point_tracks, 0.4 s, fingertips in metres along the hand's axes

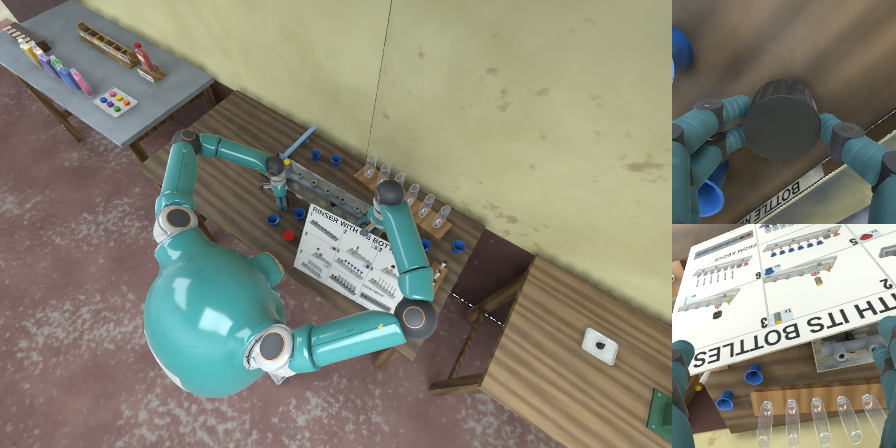R 128 38 1018, -2 48 88, -70 -63 33, 126, tips 0 -75 146, 12 74 147, -12 74 147. L -228 -99 1403, -2 48 87, -12 -87 48, 44, tips 0 31 145, 12 -30 147, -12 -30 147. Base. Camera 1219, 3 -48 -88
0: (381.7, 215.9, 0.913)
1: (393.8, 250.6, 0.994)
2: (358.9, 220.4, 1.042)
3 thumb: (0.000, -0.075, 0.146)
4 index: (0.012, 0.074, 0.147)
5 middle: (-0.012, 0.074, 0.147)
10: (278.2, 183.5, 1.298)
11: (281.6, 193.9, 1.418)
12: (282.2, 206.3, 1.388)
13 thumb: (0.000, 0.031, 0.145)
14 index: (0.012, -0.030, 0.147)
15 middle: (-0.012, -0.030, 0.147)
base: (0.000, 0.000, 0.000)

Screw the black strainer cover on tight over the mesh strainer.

10: (278.3, 166.1, 1.266)
11: (280.4, 179.9, 1.382)
12: (283.7, 188.8, 1.360)
13 thumb: (0.000, 0.014, 0.141)
14 index: (0.012, -0.016, 0.144)
15 middle: (-0.012, -0.016, 0.144)
